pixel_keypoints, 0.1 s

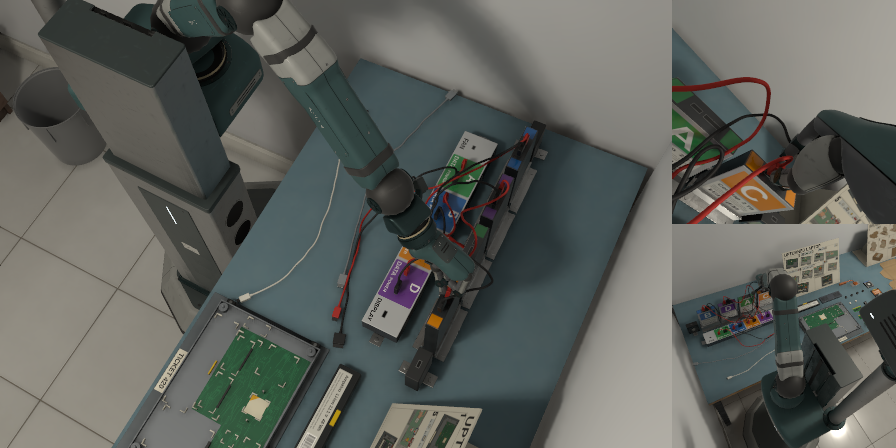R 197 113 1335, 4 62 78, 83 41 -37, 0, tips 12 39 124, 16 56 126, 7 45 63. Base. Camera 1431, -7 -44 -89

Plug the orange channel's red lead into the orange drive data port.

R616534502606591502616599502t504512496i502488496m500500500 B500500500
